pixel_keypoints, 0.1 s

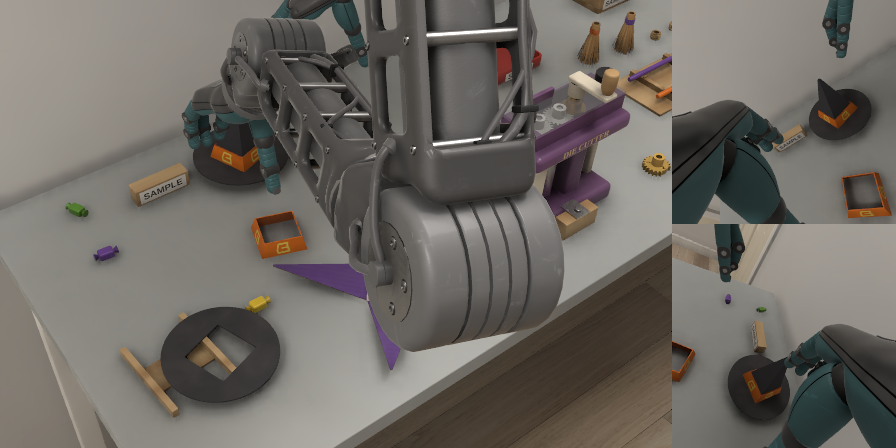R -21 -214 1168, -1 72 69, -100 4 -6, 96, tips 15 -12 123, 21 106 124, 4 106 125, -13 107 122. L -107 -76 1024, 1 72 69, 63 54 -56, 96, tips 15 12 123, 21 -106 124, 4 -106 125, -13 -107 122. Base. Camera 826, 0 -72 -69

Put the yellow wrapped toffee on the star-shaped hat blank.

R482137500527253500439258500r500500500 L398270499436439499379363499 B516520425
